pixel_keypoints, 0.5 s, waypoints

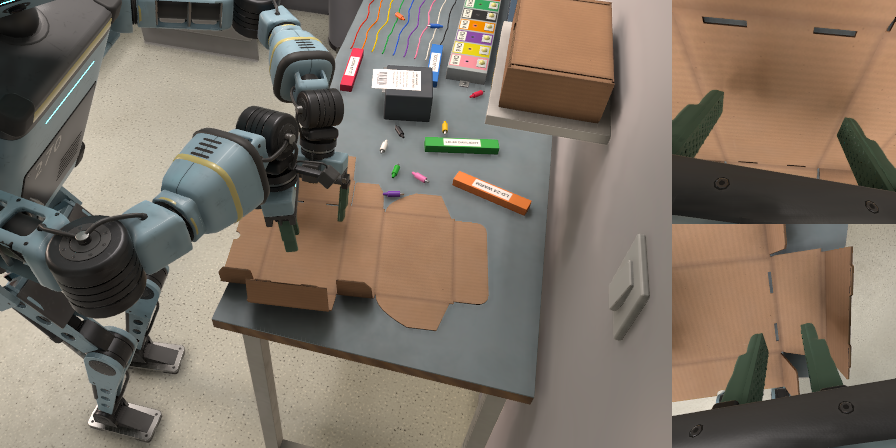R -75 21 1056, 12 74 66, -1 66 -75, 30. L -43 -29 1245, -6 88 48, 96 18 -21, 100. Base. Camera 1760, 0 -66 -75

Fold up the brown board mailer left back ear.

R451462552446505565476551558 L502358505511451505487424526 B500500500
